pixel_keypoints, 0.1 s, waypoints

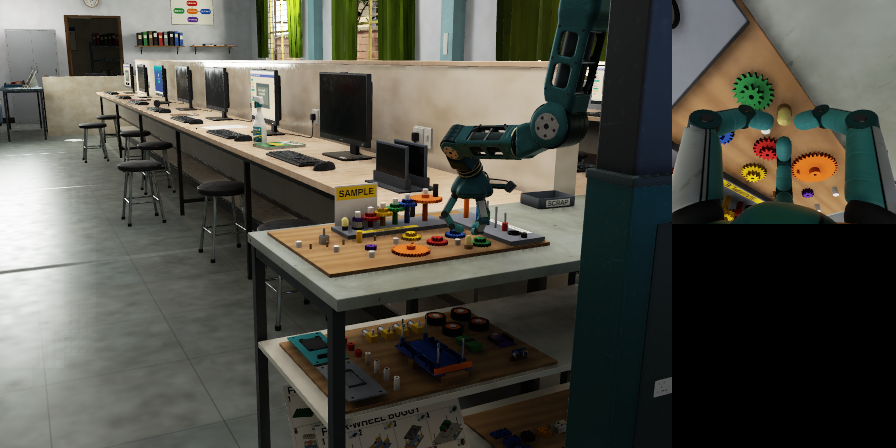R 330 22 1677, 1 97 24, -67 18 -72, 27, tips 0 -22 136, 19 11 137, -19 11 137. Base. Camera 1241, 0 -97 -24

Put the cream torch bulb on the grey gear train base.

R633446502636514502627520502t500500500i500500500m500500500 B500500500
